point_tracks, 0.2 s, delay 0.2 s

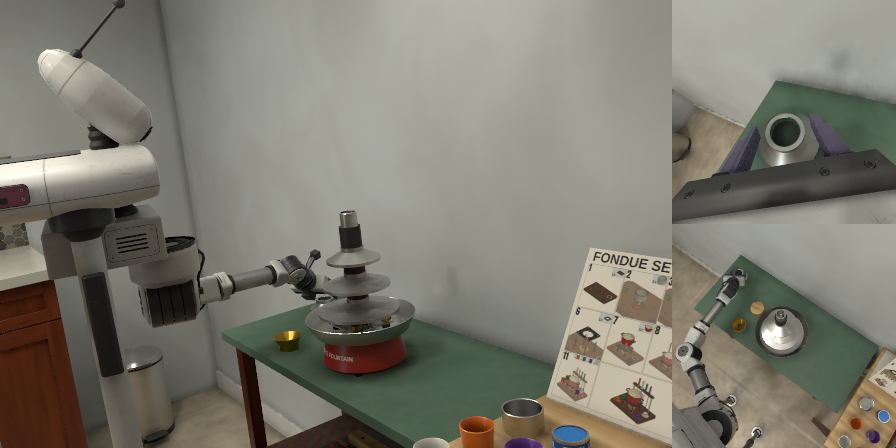R -39 219 2093, 39 40 83, 91 -3 -41, 70. Base. Camera 652, -11 -98 -19
0: (306.2, 280.7, 1.993)
1: (309.5, 293.0, 2.111)
2: (335.6, 293.5, 2.074)
base: (0.000, 0.000, 0.000)

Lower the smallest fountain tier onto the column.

0: (307.0, 282.5, 1.998)
1: (314.5, 294.8, 2.110)
2: (331.9, 295.2, 2.085)
